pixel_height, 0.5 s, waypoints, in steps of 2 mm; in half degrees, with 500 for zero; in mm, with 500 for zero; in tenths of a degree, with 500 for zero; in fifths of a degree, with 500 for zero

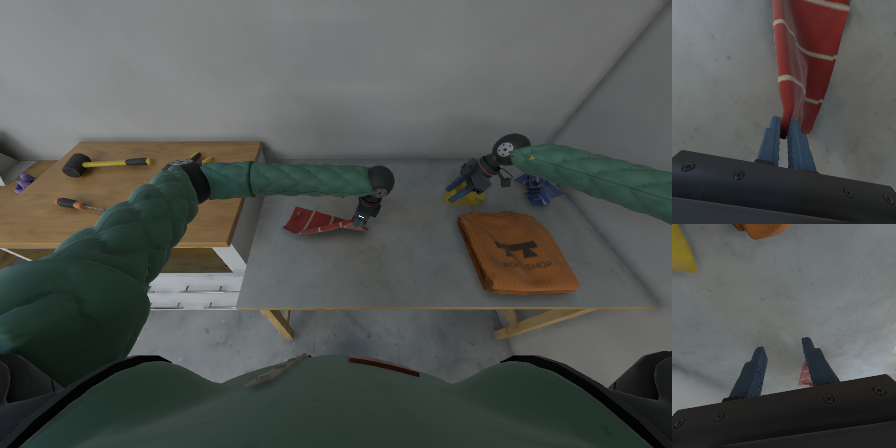R 409 576 564, -43 90 5, -11 0 -99, 44. L 73 630 482, -21 97 8, 36 0 93, 11. Base. Head 0 53. Camera 1553, 0 80 60, 100 0 0

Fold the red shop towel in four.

R429204472506509535503 L362211484496507492495 B500500500 E500500
